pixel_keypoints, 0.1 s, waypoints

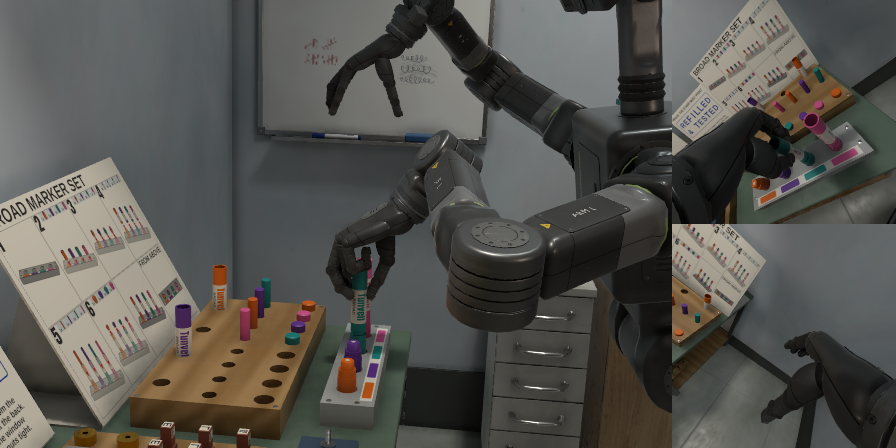R 53 -206 1591, -2 97 24, -100 -4 7, 96, tips 15 -12 123, 21 106 124, 4 106 125, -13 107 122, -28 104 102. L 35 94 1256, -7 97 24, 99 10 -12, 13, tips 15 -33 124, 23 -61 125, 6 -61 125, -10 -42 56, -22 -42 51. Base. Camera 481, 3 -97 -24

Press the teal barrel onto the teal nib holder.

R530227500 L530491503531614503517612502t503474489i499515494m499513493r500500500l500500500 B500500500
